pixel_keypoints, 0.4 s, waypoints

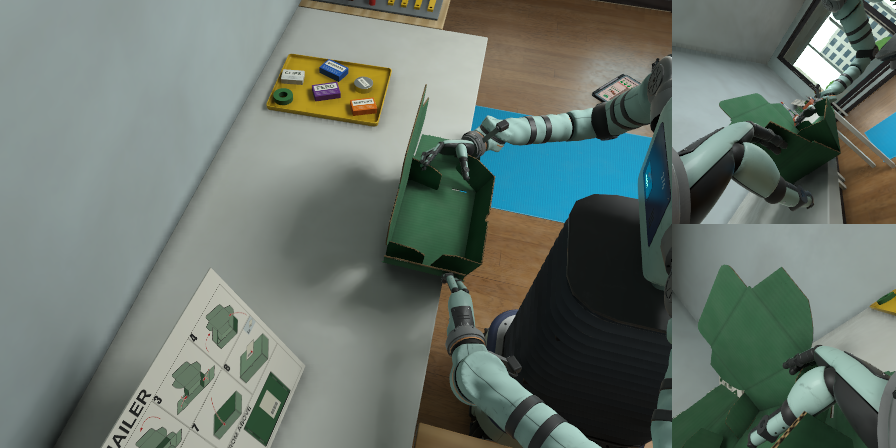R 246 -121 1259, -26 77 -59, -95 -30 4, 81, tips 13 -8 104, 18 86 105, 3 87 105. L 217 146 1054, -6 1 100, 8 100 0, 62, tips 13 -4 106, 17 -78 106, 4 -79 106. Base. Camera 1812, 1 -60 -80

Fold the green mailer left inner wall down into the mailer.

R614367505627428504586411506t500500500i500501500m489502499 L627597525609610527607539515t500508498i500496499m500496499 B500500500
